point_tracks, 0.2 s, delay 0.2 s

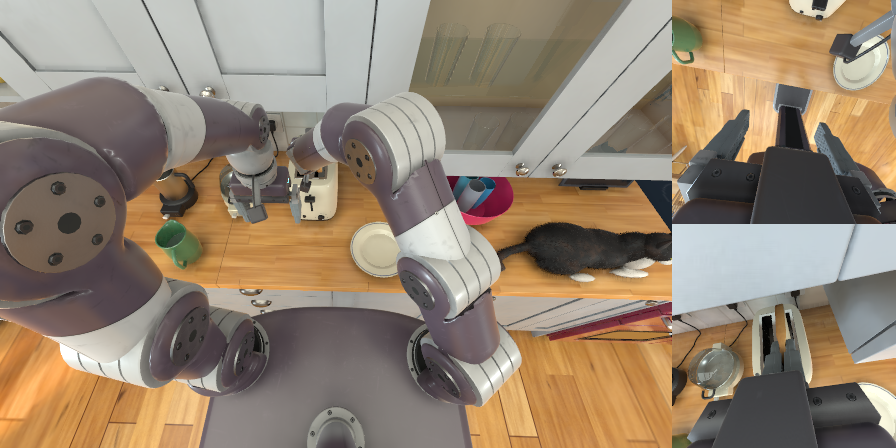R -54 -217 749, 2 -36 93, 100 3 -1, 8. L -133 -20 571, 0 52 85, 100 2 -1, 94. Camera 1778, 0 -52 -85
0: (310.9, 148.4, 0.637)
1: (310.4, 143.7, 0.749)
2: (320.4, 143.9, 0.749)
10: (257.8, 174.9, 0.468)
11: (298.9, 214.0, 0.570)
12: (244.6, 212.7, 0.572)

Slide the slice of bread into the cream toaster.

0: (311.0, 148.6, 0.637)
1: (310.3, 143.8, 0.749)
2: (320.6, 144.1, 0.749)
10: (257.9, 175.0, 0.468)
11: (298.9, 214.0, 0.570)
12: (244.6, 212.7, 0.572)
